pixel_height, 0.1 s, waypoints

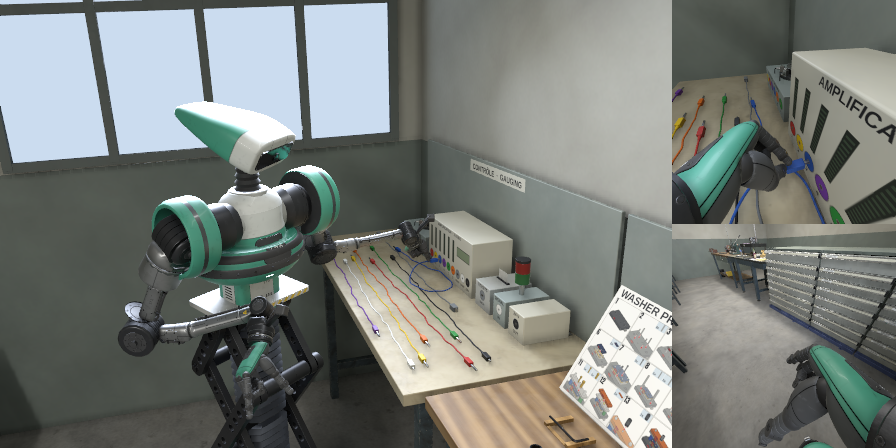R -187 759 1095, 43 80 -41, -70 1 -72, 72, tips 15 -12 123, 15 106 124, 6 43 74, -10 40 66, -22 39 60. L 324 785 2023, 58 80 14, 23 1 -97, 0, tips 5 -45 121, 17 -52 126, 6 -45 63, -10 -42 56, -22 -42 51. Base. Camera 850, -1 30 95, 100 5 0

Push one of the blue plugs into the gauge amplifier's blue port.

R269400091500500500499t500500500i500500500m500500500r500500500l500500500 L429258055499501501501t509514503i498490500m500503509r500503506l501502507 B500500500
